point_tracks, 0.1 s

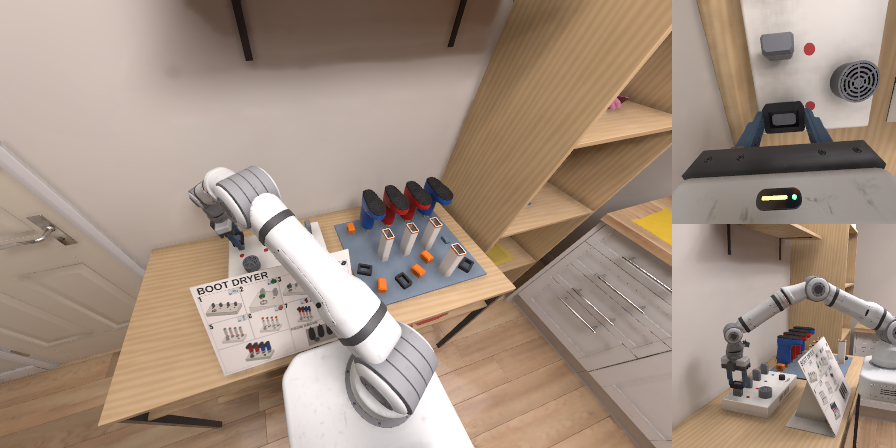R -382 53 882, 13 65 75, 29 70 -65, 55. Base. Head -17 47. Camera 792, 0 -68 -73
0: (220.6, 216.0, 0.792)
1: (236.3, 229.8, 0.906)
2: (236.5, 244.1, 0.857)
base: (0.000, 0.000, 0.000)
head: (-0.297, 0.821)

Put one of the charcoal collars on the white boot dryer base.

0: (223.0, 220.6, 0.809)
1: (238.1, 234.1, 0.922)
2: (238.4, 247.3, 0.876)
